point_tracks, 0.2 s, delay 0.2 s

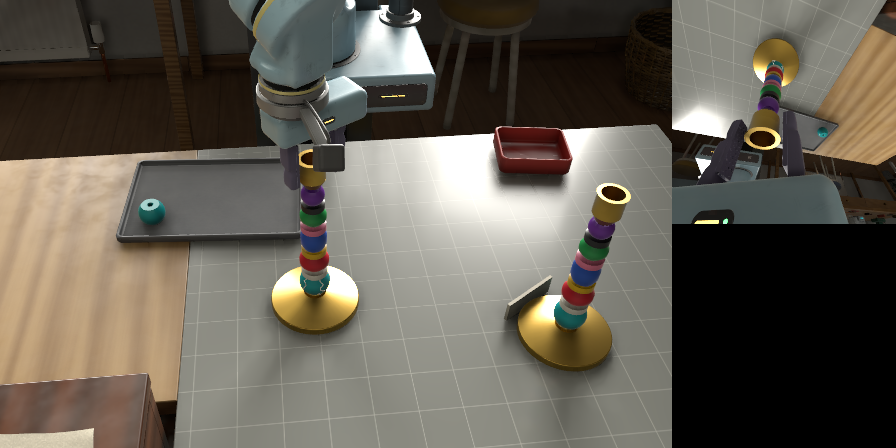R -42 -52 718, 0 74 67, -81 39 -43, 44. Camera 656, 0 -74 -67
0: (290.7, 73.2, 0.637)
1: (320.3, 163.4, 0.732)
2: (269.7, 185.0, 0.704)

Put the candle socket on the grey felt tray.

0: (287.6, 68.9, 0.642)
1: (321.8, 165.4, 0.729)
2: (262.9, 173.9, 0.717)
